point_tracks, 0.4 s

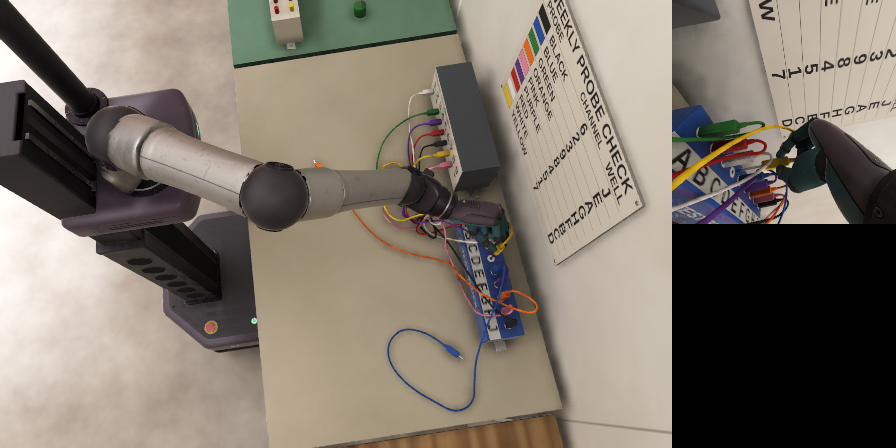R 338 42 1046, 48 80 37, 86 -34 -38, 0, tips 11 36 123, 19 57 125, 7 45 63, -10 43 56, -22 42 51. Base. Camera 1168, -5 -33 -94
0: (475.2, 196.4, 1.001)
1: (491.8, 244.8, 1.049)
2: (501.2, 241.7, 1.042)
3: (0.011, 0.036, 0.123)
4: (0.019, 0.057, 0.125)
5: (0.007, 0.045, 0.063)
6: (-0.010, 0.043, 0.056)
7: (-0.022, 0.042, 0.051)
base: (0.000, 0.000, 0.000)

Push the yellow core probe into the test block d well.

0: (474.6, 198.3, 1.010)
1: (491.1, 246.2, 1.058)
2: (500.5, 243.2, 1.050)
3: (0.017, 0.059, 0.114)
4: (0.020, 0.035, 0.114)
5: (0.007, 0.044, 0.064)
6: (-0.011, 0.043, 0.056)
